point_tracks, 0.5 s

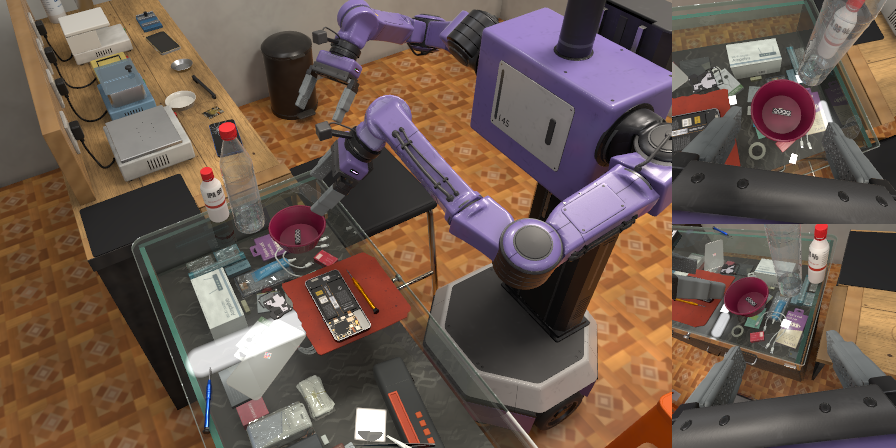R -36 -256 1254, -40 91 8, -80 -40 45, 94. L -33 -67 1117, -60 58 56, -4 -72 70, 94. Camera 1693, -6 -69 -72
0: (340.4, 58.1, 1.244)
1: (339.2, 116.4, 1.229)
2: (299.0, 100.9, 1.280)
10: (355.8, 150.0, 1.050)
11: (317.9, 170.5, 1.157)
12: (318.9, 209.2, 1.078)

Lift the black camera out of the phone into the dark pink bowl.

0: (340.4, 58.1, 1.244)
1: (339.1, 116.4, 1.229)
2: (298.9, 100.8, 1.280)
10: (372.8, 140.8, 1.034)
11: (333.2, 162.9, 1.141)
12: (335.5, 201.4, 1.061)
